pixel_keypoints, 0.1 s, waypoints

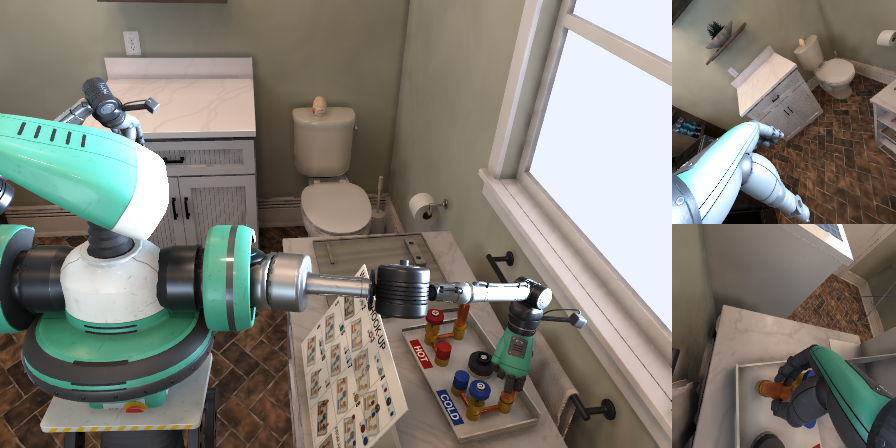R 399 348 1231, 8 64 76, -38 73 -57, 21, tips 13 25 124, 24 60 126, 6 61 125, -10 43 56, -22 41 51. L -502 -169 1364, -4 83 56, 6 56 -83, 96, tips 15 12 123, 21 -106 124, 4 -106 125, -13 -107 122, -28 -104 102. Base. Camera 1884, 4 -83 -56

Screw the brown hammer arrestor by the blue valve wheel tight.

R685693501677721498674738505t502504500i499498499m500498500r500499500l500500500 L291330500293414500304382500 B500500500
